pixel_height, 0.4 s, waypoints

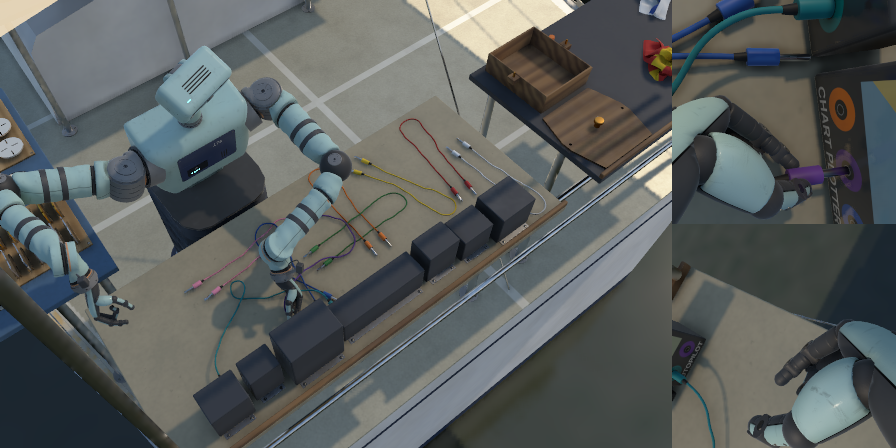R -559 1409 651, 86 50 -5, -44 71 -55, 18, tips 13 18 105, 13 61 105, 5 37 62. L -171 1585 712, -7 33 -94, -37 -88 -28, 3, tips 13 -28 104, 14 -49 105, 6 -38 53. Base. Camera 1628, -3 84 54, 100 3 0

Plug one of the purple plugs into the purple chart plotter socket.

R126313219500500500501t500500500i500500501m500500500 L290321043502485501497t503476489i504522489m500500501 B500500500
